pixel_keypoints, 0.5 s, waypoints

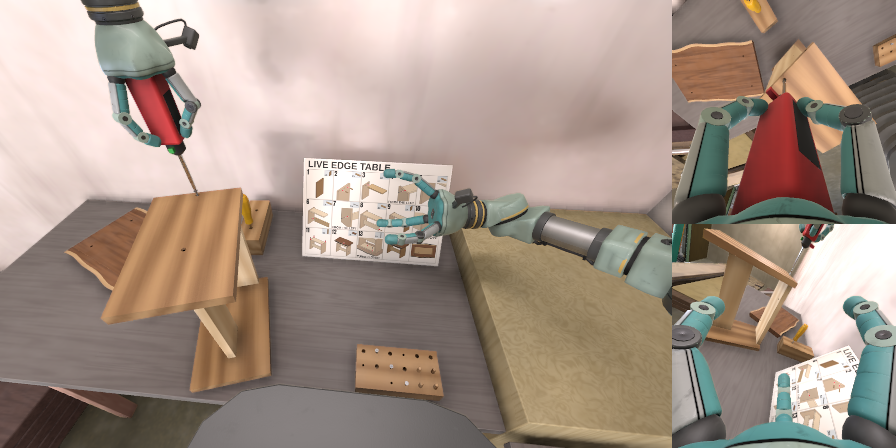R 105 -24 554, -100 -3 3, 4 -68 73, 134, tips 0 -75 147, 65 38 147, -65 37 147. L -278 -158 459, 0 70 72, 100 5 -6, 39, tips 0 24 145, 21 -17 145, -30 -11 145. Base. Head 5 44. Camera 1537, 0 -72 -69

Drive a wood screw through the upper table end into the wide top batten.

R609482503554523500546445507t500500500i500501500m499500500 L302254537350372528326371527t500468481i462527467m546520469 B500500500 E499500
